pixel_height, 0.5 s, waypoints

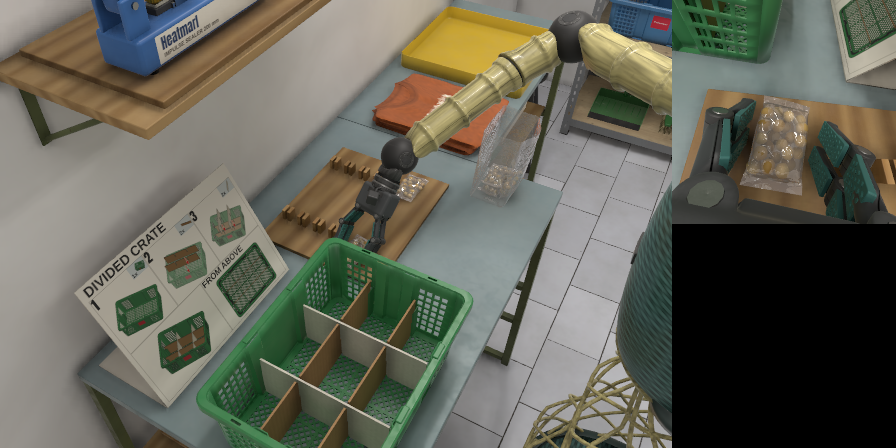R 26 1090 1043, -45 74 -50, -74 0 67, 70. Camera 1134, -1 70 71, 100 2 0

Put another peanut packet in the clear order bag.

R355243044500500500463
